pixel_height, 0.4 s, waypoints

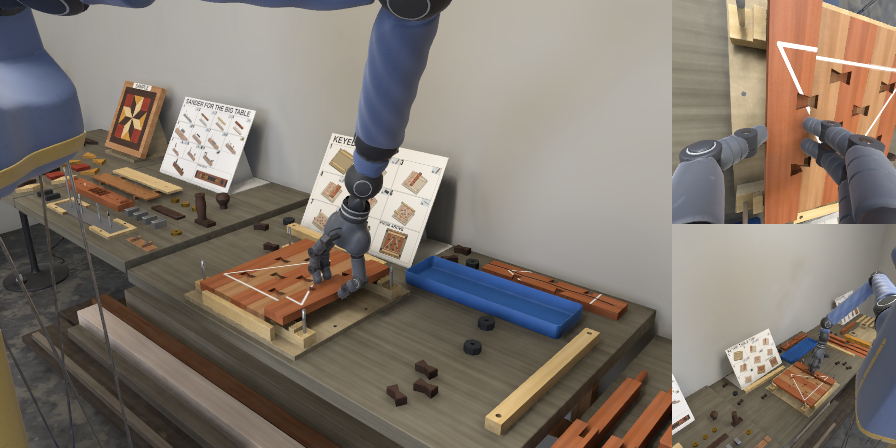R -18 641 1251, -25 95 19, -68 -31 67, 43, tips 0 -31 175, 15 34 179, -15 34 179. Base. Camera 724, -1 37 93, 100 2 0

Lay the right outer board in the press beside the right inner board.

R333284075501500500485t500528489i500474491m500474491 B500500500
